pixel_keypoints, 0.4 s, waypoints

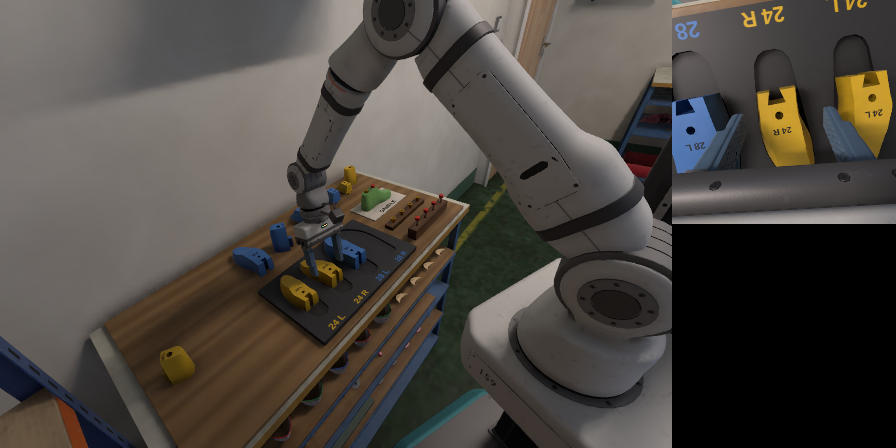R -22 97 749, 19 91 37, -73 38 -57, 72. Base. Camera 589, -8 -81 -58

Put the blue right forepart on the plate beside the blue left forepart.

R423473517448521540419546546 B500500500
